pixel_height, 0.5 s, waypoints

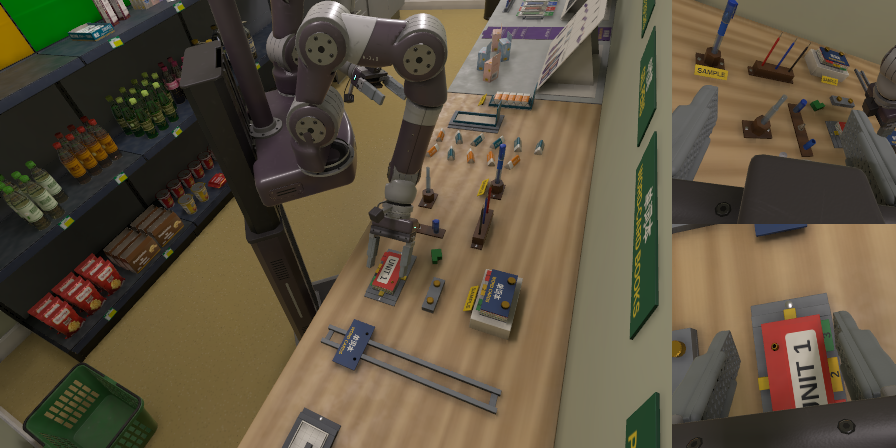R -8 740 572, -29 79 -54, -89 -1 46, 70. L 62 555 1022, 59 29 -75, -68 -33 -66, 94. Base. Camera 813, -12 71 70, 98 17 0

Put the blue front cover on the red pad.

R352326063500501501500 L391095258500500500500 B500500500
